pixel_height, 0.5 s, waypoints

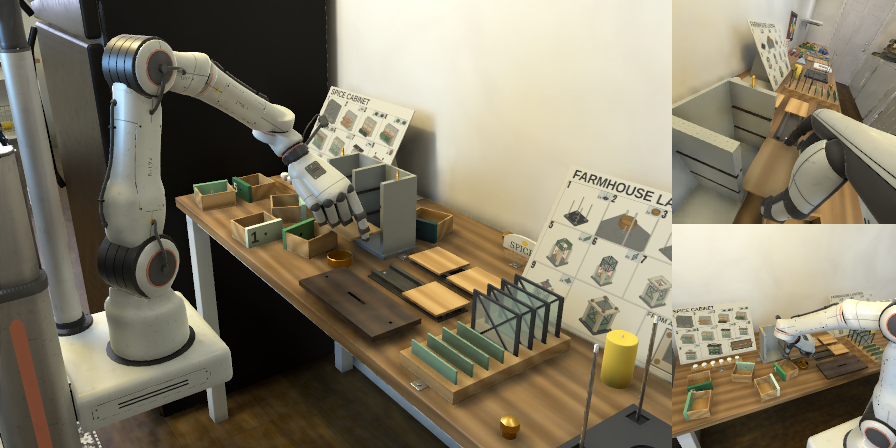R 17 615 1444, 31 93 20, 54 1 -84, 71, tips 22 4 177, 21 128 178, 9 64 89, -15 61 80, -31 60 72. Base. Camera 694, -1 39 92, 100 2 0

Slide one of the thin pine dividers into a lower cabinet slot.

R350224079500499500485t500520500i501480500m500499500r500500500l501499500 B500500500
